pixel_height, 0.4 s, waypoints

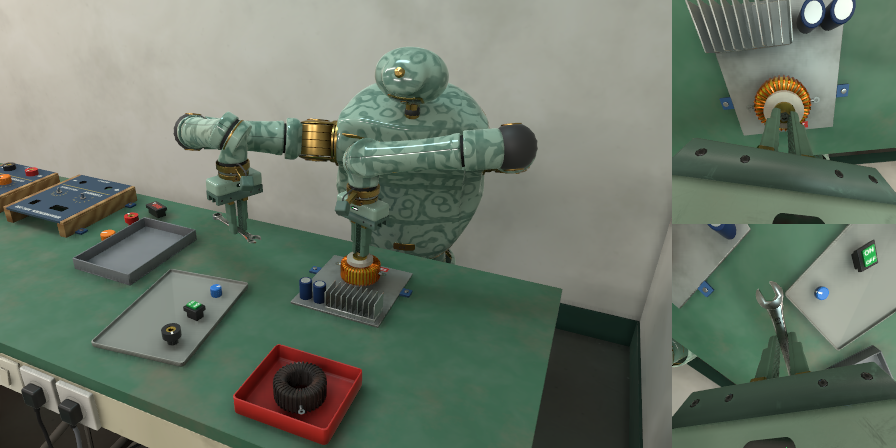R -213 563 1098, 0 100 0, -76 0 -65, 13. L 56 607 1078, -1 100 1, -71 -2 70, 12. Base. Camera 694, 0 45 89, 100 0 0

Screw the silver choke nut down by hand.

R237225131500499500487 L359247087500500500510 B500500500
